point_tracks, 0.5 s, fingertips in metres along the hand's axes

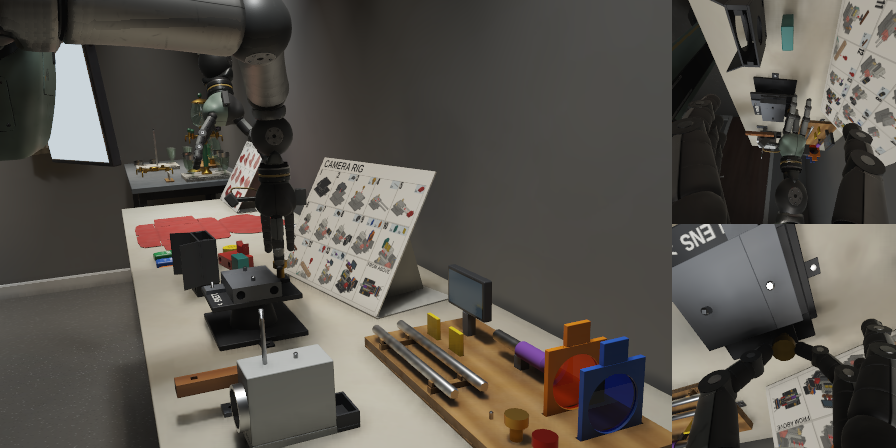R -109 64 1177, 4 98 20, -9 -20 98, 22, tips 0 -21 145, 23 85 142, 0 19 146, -23 86 141. L -230 -149 1345, 20 95 -26, 94 -11 33, 126, tips 0 76 145, 23 -74 147, 0 -74 147, -23 -74 147. Base. Camera 406, -5 -98 -21
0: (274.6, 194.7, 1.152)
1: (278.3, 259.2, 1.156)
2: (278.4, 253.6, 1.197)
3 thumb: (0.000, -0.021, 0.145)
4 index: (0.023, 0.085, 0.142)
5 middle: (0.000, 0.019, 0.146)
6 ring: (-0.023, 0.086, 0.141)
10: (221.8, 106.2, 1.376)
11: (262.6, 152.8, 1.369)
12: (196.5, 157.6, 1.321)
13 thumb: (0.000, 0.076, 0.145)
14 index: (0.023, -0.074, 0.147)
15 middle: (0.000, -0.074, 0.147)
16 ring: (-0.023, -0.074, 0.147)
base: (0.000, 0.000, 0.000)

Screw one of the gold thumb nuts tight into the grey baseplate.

0: (274.3, 194.6, 1.151)
1: (271.6, 257.6, 1.168)
2: (284.2, 255.0, 1.183)
3 thumb: (0.000, -0.011, 0.141)
4 index: (0.023, 0.078, 0.145)
5 middle: (0.000, 0.002, 0.140)
6 ring: (-0.023, 0.081, 0.144)
10: (221.7, 106.0, 1.376)
11: (262.5, 152.6, 1.369)
12: (196.5, 157.4, 1.321)
